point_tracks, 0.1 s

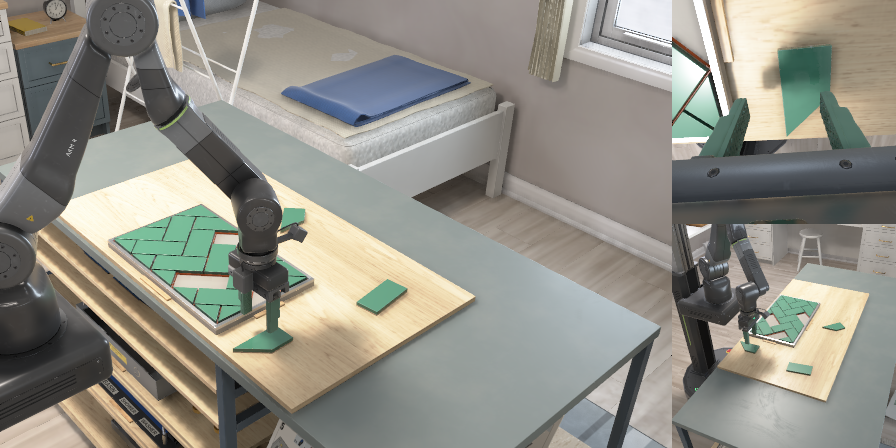R -138 165 1460, -3 85 52, 70 39 -60, 62. Base. Camera 970, 3 -85 -52
0: (256.9, 259.5, 1.398)
1: (243.7, 304.6, 1.485)
2: (273.0, 325.4, 1.436)
base: (0.000, 0.000, 0.000)

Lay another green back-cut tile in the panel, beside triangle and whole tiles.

0: (265.9, 266.9, 1.390)
1: (252.2, 312.0, 1.476)
2: (282.0, 333.1, 1.428)
